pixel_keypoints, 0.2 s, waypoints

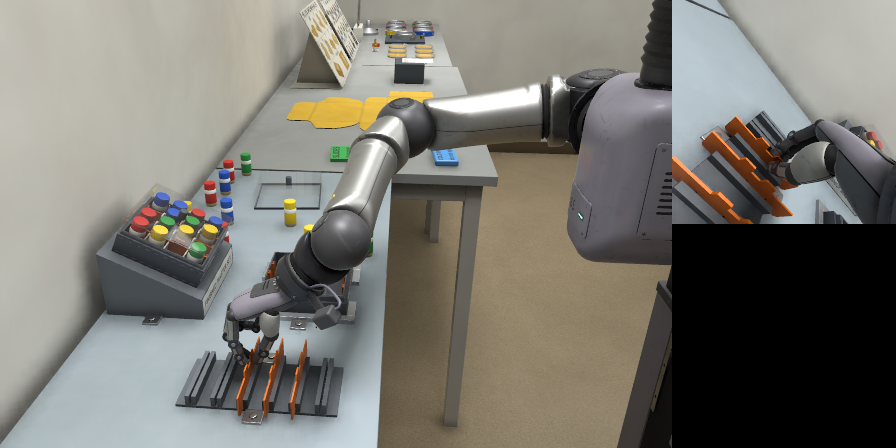R -108 169 791, -10 89 44, -99 -13 4, 3, tips 12 32 105, 20 47 105, 5 47 105, -8 34 55. Base. Camera 533, 0 -90 -43

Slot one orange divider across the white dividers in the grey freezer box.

R419575500422697500408693500t500505500i500495500m500495500r500500499
